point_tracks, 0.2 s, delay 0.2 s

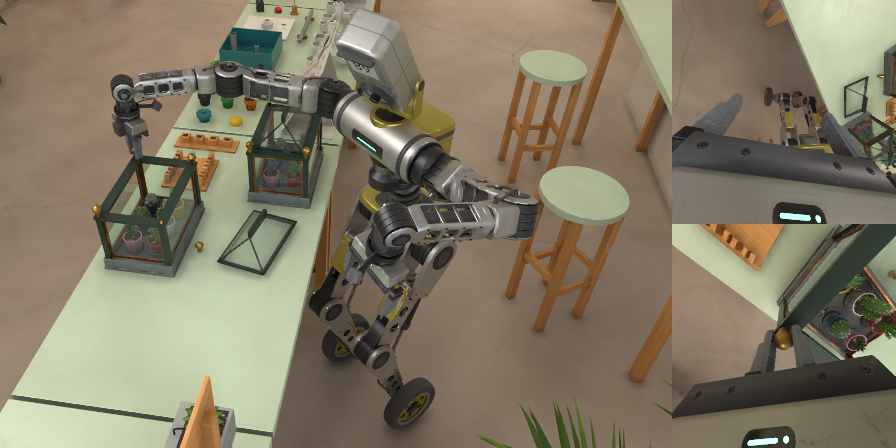R -586 -211 1900, -4 75 66, 70 49 -52, 23. L 61 124 1281, -19 59 79, -58 -71 40, 110. Base. Camera 1315, 4 -75 -66
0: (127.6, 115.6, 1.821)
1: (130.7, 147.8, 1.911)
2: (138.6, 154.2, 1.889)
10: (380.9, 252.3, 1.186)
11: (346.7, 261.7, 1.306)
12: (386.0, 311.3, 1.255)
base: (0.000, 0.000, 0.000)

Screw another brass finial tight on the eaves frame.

0: (127.5, 115.3, 1.820)
1: (130.5, 146.5, 1.914)
2: (138.7, 155.0, 1.884)
10: (381.0, 252.4, 1.186)
11: (346.8, 261.7, 1.306)
12: (386.1, 311.4, 1.255)
